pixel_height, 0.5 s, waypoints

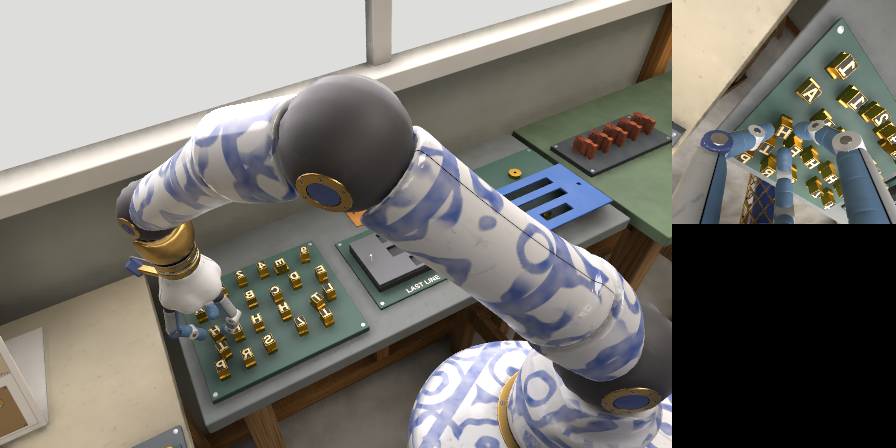R -233 622 432, 5 100 3, 75 -6 65, 26, tips 0 -21 147, 18 11 147, -18 11 147. Base. Camera 665, -4 69 72, 100 6 0

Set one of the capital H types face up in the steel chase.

R213329027500500500501i500500500m500500500 B500500500
